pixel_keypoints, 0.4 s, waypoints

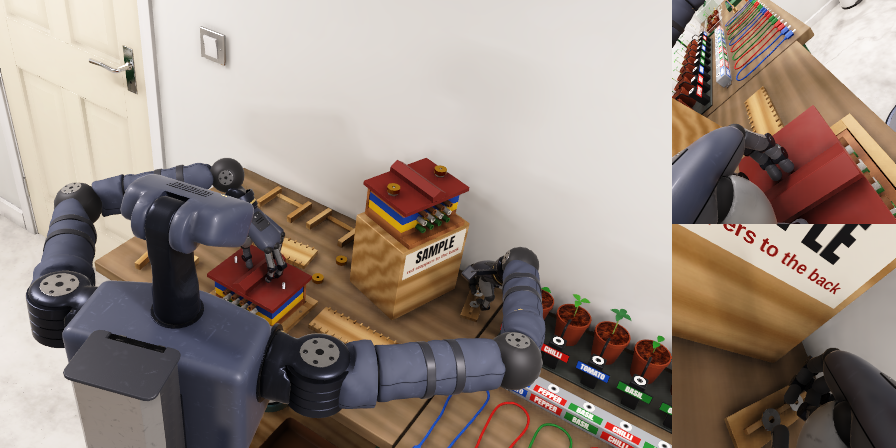R 325 175 1660, -6 79 61, -23 -61 76, 11, tips 17 28 106, 18 66 108, 7 44 74, -10 40 66, -21 39 60. L -166 99 1578, -7 79 61, -82 -39 42, 46, tips 15 -16 124, 24 -77 125, 6 -77 125, -10 -41 59, -22 -40 54. Base. Camera 1153, 7 -79 -61

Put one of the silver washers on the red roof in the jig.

R649553500642619498635603501t500499500i500500500m500500500r500500500l501500500 L424493495411548496437568494t500500500i500500500m500500500r500500505l501501505 B500500500
